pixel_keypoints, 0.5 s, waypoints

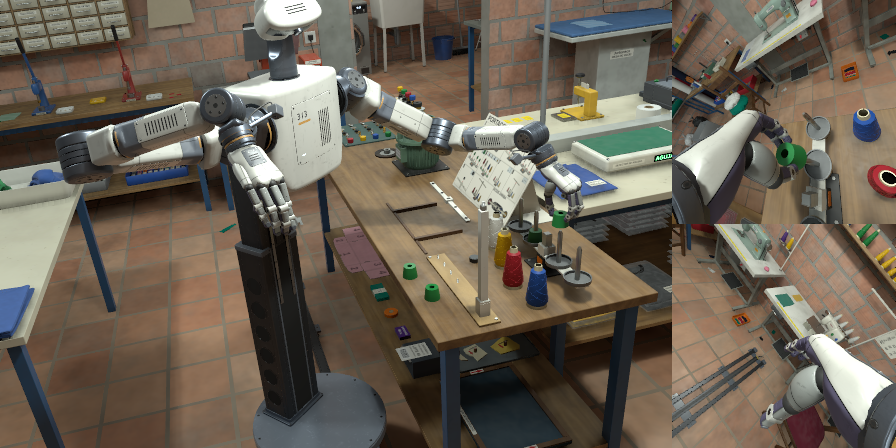R -120 -15 1199, 9 90 44, 59 30 -75, 96, tips 15 -12 123, 21 106 124, 4 106 125, -13 107 122, -28 104 102. L 602 -26 1684, 11 89 44, -68 -26 69, 31, tips 15 -22 124, 24 -67 126, 6 -68 125, -10 -43 56, -22 -42 51. Base. Camera 976, -10 -89 -44

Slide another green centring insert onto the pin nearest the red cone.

R427398500t500500500 L725450512716508509728513516t501485497i499508498m500507498r500500500l500500500 B500500500
